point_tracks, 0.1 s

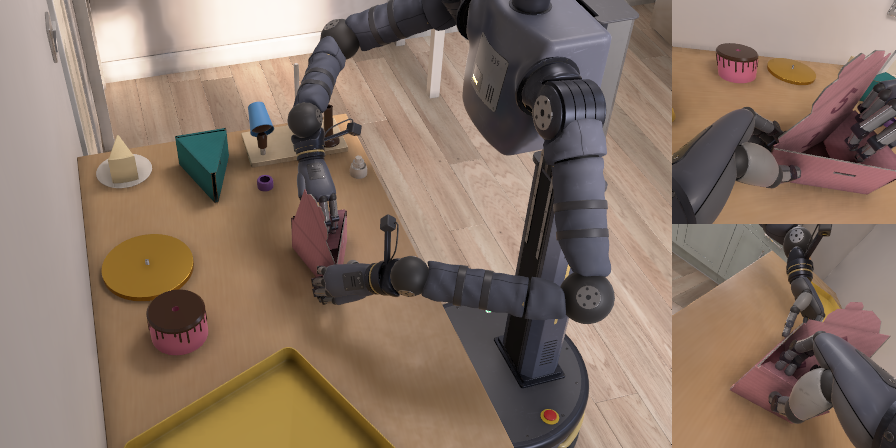R -20 -1 1886, 4 86 51, 21 49 -85, 29, tips 15 26 123, 24 69 125, 6 70 124, -10 41 64, -21 40 57. L -5 96 1797, -19 -1 98, 97 -16 18, 23, tips 17 -28 127, 24 -68 128, 4 -65 126, -13 -75 122, -28 -83 109. Base. Camera 2167, 0 -75 -66
0: (322.6, 171.8, 1.825)
1: (323.2, 216.6, 1.907)
2: (327.8, 228.1, 1.865)
3: (0.015, 0.026, 0.123)
4: (0.024, 0.069, 0.125)
5: (0.006, 0.070, 0.124)
6: (-0.010, 0.041, 0.064)
7: (-0.021, 0.040, 0.057)
10: (344.3, 274.7, 1.679)
11: (343.0, 269.0, 1.801)
12: (322.1, 272.8, 1.793)
13: (0.017, -0.028, 0.127)
14: (0.024, -0.068, 0.128)
15: (0.004, -0.065, 0.126)
16: (-0.013, -0.075, 0.122)
17: (-0.028, -0.083, 0.109)
base: (0.000, 0.000, 0.000)

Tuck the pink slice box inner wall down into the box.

0: (322.7, 173.9, 1.823)
1: (323.1, 218.1, 1.906)
2: (326.9, 228.2, 1.872)
3: (0.015, 0.032, 0.122)
4: (0.023, 0.065, 0.124)
5: (0.006, 0.067, 0.123)
6: (-0.010, 0.041, 0.062)
7: (-0.021, 0.040, 0.056)
10: (344.2, 274.9, 1.680)
11: (339.3, 269.9, 1.800)
12: (325.6, 272.3, 1.795)
13: (0.016, -0.042, 0.124)
14: (0.023, -0.057, 0.126)
15: (0.005, -0.061, 0.126)
